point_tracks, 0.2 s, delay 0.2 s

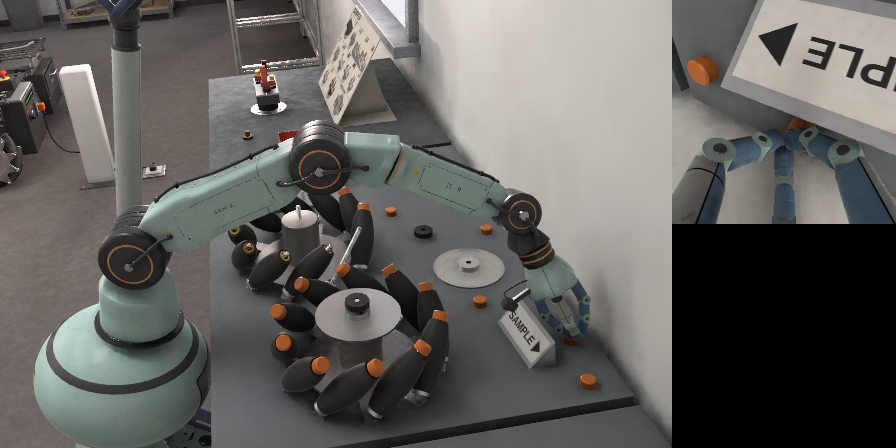R 430 191 1320, 48 85 21, 16 -32 93, 4, tips 0 -11 146, 8 4 146, -9 5 146. Base. Camera 895, -7 -86 -51
0: (545.8, 273.6, 1.295)
1: (575.0, 332.4, 1.309)
2: (573.0, 326.2, 1.332)
3: (0.000, -0.011, 0.146)
4: (0.008, 0.004, 0.146)
5: (-0.009, 0.005, 0.146)
base: (0.000, 0.000, 0.000)

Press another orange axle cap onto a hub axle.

0: (545.2, 274.0, 1.298)
1: (574.4, 332.9, 1.311)
2: (572.3, 326.3, 1.336)
3: (0.000, -0.010, 0.146)
4: (0.010, 0.006, 0.147)
